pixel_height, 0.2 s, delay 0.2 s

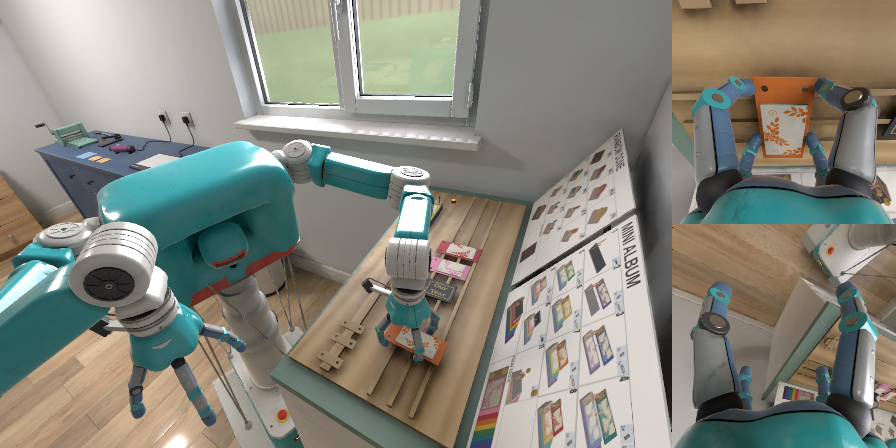R -258 403 253, -1 100 0, 80 1 60, 126, tips 0 -73 123, 72 0 123, 0 72 123, -72 0 123. L 76 575 414, -1 100 1, -18 -1 98, 84, tips 0 49 124, 47 0 123, 0 -49 123, -47 0 123. Base. Camera 611, -7 56 83, 99 13 0

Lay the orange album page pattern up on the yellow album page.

R192374208 L411303051500525500485t500497500i494500500m500505500r506500500 B500500500
